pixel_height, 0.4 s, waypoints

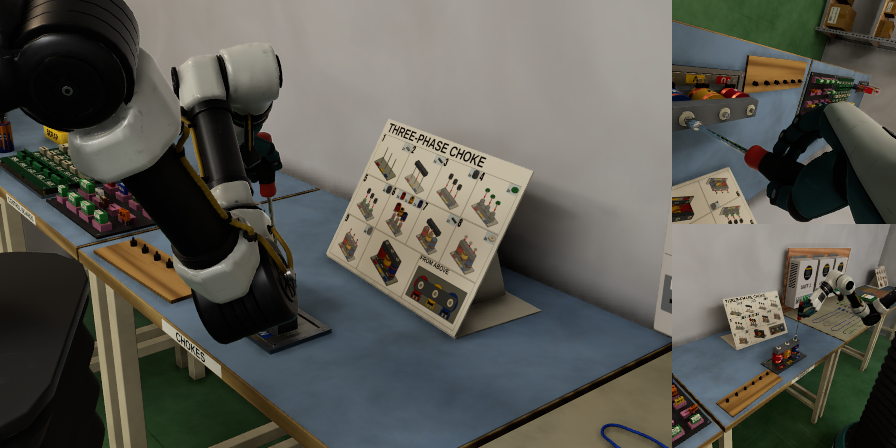R -111 389 1266, 47 62 62, -88 35 32, 24, tips 13 30 124, 23 69 124, 6 69 125, -10 43 56, -22 42 51. Base. Camera 663, 0 35 94, 100 1 0

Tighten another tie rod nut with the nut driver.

R273166276503519512485t505526490i499490498m499486495r500500500l501498502 B500500500
